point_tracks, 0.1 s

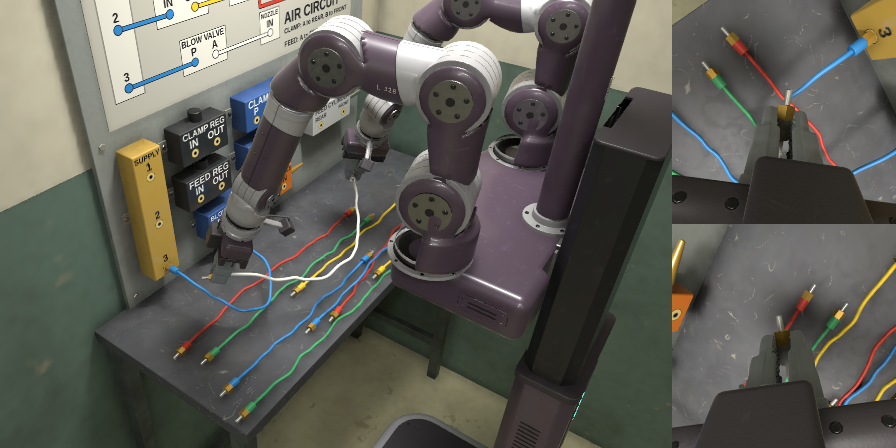R 40 -121 1394, -25 55 80, 97 8 25, 13. L -216 90 1101, -40 67 62, -15 -72 68, 13. Base. Camera 1693, 3 -81 -59
0: (367.2, 137.5, 1.298)
1: (345.4, 170.7, 1.390)
2: (358.8, 172.1, 1.398)
10: (237.5, 228.5, 1.026)
11: (218.2, 265.0, 1.112)
12: (218.6, 278.8, 1.090)
base: (0.000, 0.000, 0.000)

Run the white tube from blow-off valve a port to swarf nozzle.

0: (362.8, 130.9, 1.309)
1: (340.0, 165.0, 1.396)
2: (347.8, 165.6, 1.404)
10: (233.4, 219.2, 1.039)
11: (217.2, 254.0, 1.129)
12: (215.8, 262.5, 1.116)
